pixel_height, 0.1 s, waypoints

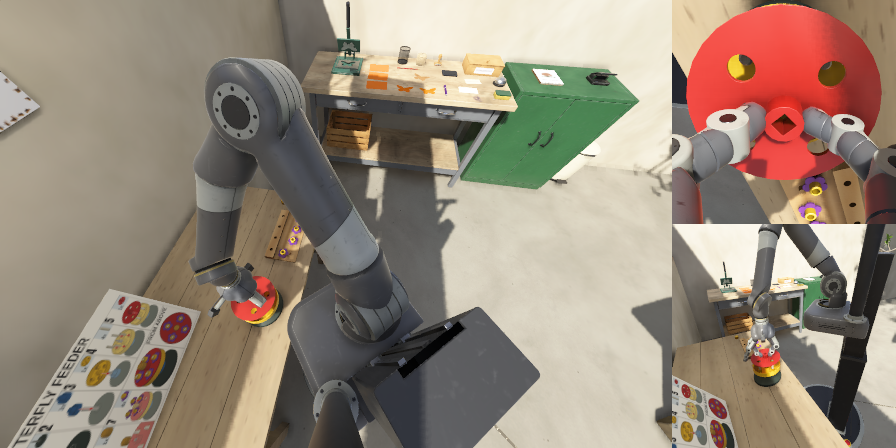R -292 780 204, 0 100 0, -86 0 51, 23, tips 0 -24 175, 30 97 176, 0 22 177, -30 96 176. Base. Camera 943, 0 84 53, 100 0 0

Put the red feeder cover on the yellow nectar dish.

R253297128500500500486t500520492i500500500m500469486r500500500 B500500500
